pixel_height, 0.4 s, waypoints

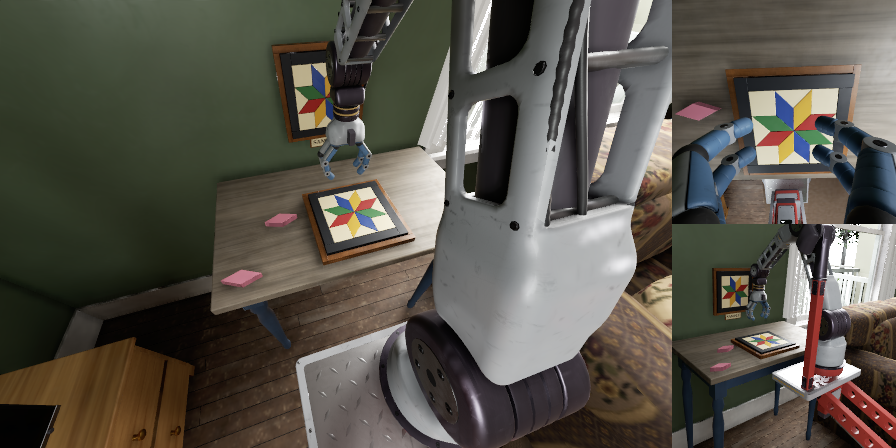R 22 385 527, 0 100 0, 96 0 29, 66, tips 18 -41 143, 18 42 143, -18 41 143, -18 -41 143. Camera 541, 0 76 64, 100 0 0

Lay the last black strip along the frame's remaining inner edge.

R349160170500500499499t500501500i500500500m500499500r500501500
